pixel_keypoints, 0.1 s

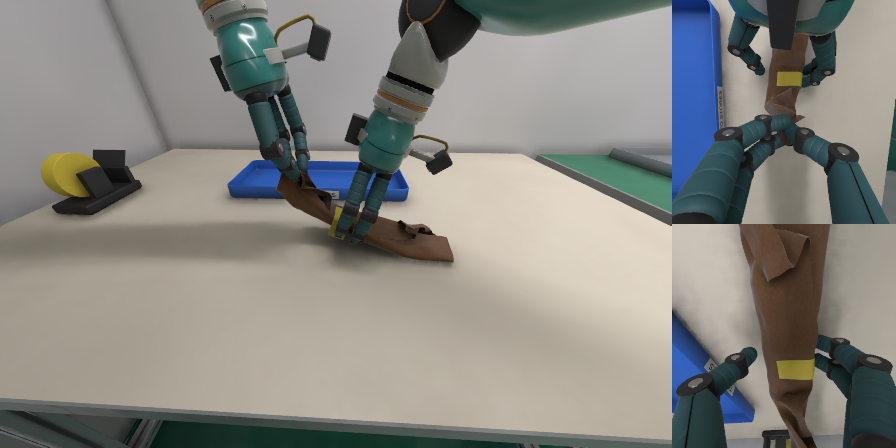R 24 -13 338, -30 75 59, -16 57 -81, 60, tips 0 -39 146, 12 39 146, -12 38 147. L -56 -73 297, 25 80 54, -8 57 -81, 0, tips 0 7 143, 12 -1 141, -12 1 146. Base. Head 26 34. Camera 221, 0 -83 -56

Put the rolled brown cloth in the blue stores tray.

R547375458517462492510510525t500500500i500499500m500500500 L417253497t500481488i500505497m500520488 B500500500
